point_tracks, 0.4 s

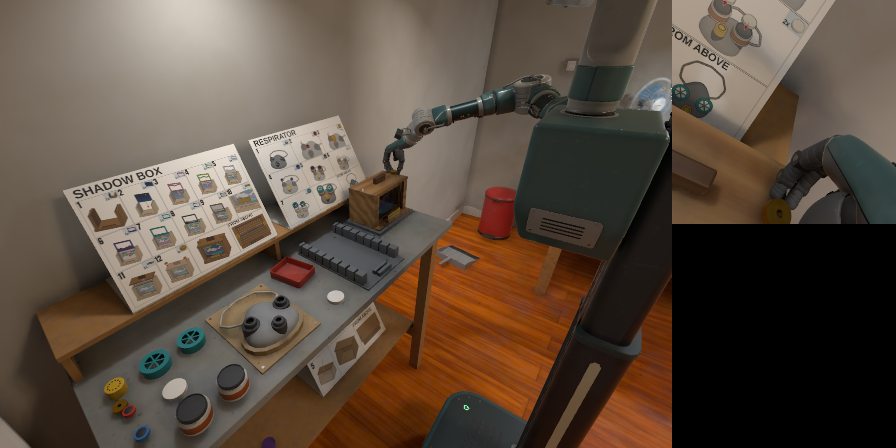R 222 -207 1230, 4 87 49, -64 -36 68, 23, tips 15 27 124, 24 65 125, 6 66 125, -10 41 57, -22 40 52. Base. Camera 1447, -4 -87 -50
0: (394.4, 138.0, 1.171)
1: (397.2, 170.6, 1.216)
2: (388.6, 167.9, 1.245)
3: (0.015, 0.027, 0.124)
4: (0.024, 0.065, 0.125)
5: (0.006, 0.066, 0.125)
6: (-0.010, 0.041, 0.057)
7: (-0.022, 0.040, 0.052)
base: (0.000, 0.000, 0.000)

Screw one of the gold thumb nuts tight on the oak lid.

0: (394.4, 137.9, 1.172)
1: (397.5, 170.1, 1.220)
2: (387.4, 168.1, 1.242)
3: (0.014, 0.027, 0.124)
6: (-0.010, 0.041, 0.058)
